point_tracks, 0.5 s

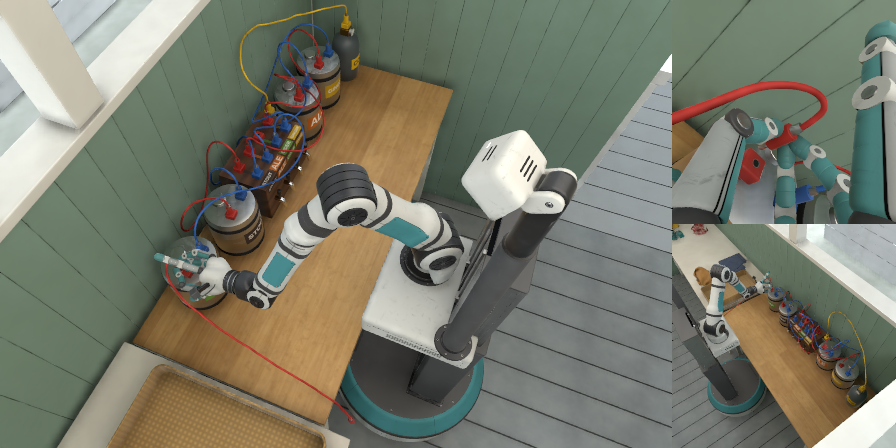R -410 111 1260, -93 -22 31, 35 -79 50, 11, tips 0 -14 145, 101 -33 139, 5 12 145, -6 12 144, -111 -36 130. Base. Camera 1395, 0 -51 -86
0: (218.2, 276.7, 1.223)
1: (176.5, 270.0, 1.253)
2: (182.6, 260.2, 1.268)
3: (0.000, -0.014, 0.145)
4: (0.101, -0.033, 0.139)
5: (0.005, 0.012, 0.145)
6: (-0.006, 0.012, 0.144)
7: (-0.111, -0.036, 0.130)
base: (0.000, 0.000, 0.000)

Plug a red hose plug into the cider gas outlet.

0: (224.5, 269.7, 1.166)
1: (179.9, 265.0, 1.194)
2: (187.3, 252.5, 1.213)
3: (0.000, 0.018, 0.117)
5: (-0.008, -0.016, 0.122)
6: (0.007, -0.014, 0.124)
7: (-0.111, -0.036, 0.129)
